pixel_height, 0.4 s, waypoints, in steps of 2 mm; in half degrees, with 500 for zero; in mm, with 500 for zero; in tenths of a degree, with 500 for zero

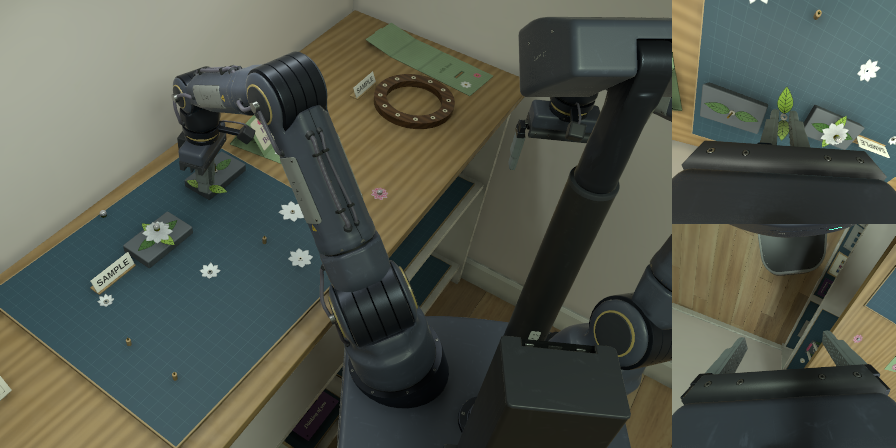R 426 820 936, 0 100 0, -100 0 8, 110. L -193 988 1025, 0 100 0, -30 0 -95, 14. Base. Camera 1930, 5 73 68, 100 -6 0

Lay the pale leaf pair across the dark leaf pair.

R546164555 L211158469500535500497 B500500500
